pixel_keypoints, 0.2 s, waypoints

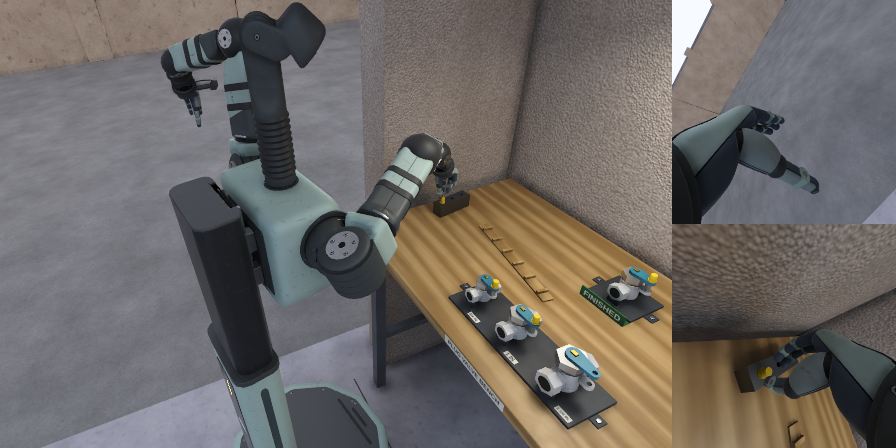R 331 -99 1355, 8 81 58, 53 -52 66, 23, tips 13 22 105, 20 57 105, 5 57 105, -8 34 56. L -424 -329 1353, 5 80 60, 25 57 -78, 81, tips 13 10 103, 18 -89 104, 3 -89 105, -11 -90 102. Base. Camera 810, -7 -81 -58

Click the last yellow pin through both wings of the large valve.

R607405507602463504608450509t500500500i500500500m500501500r500500500 L353283500 B500500500
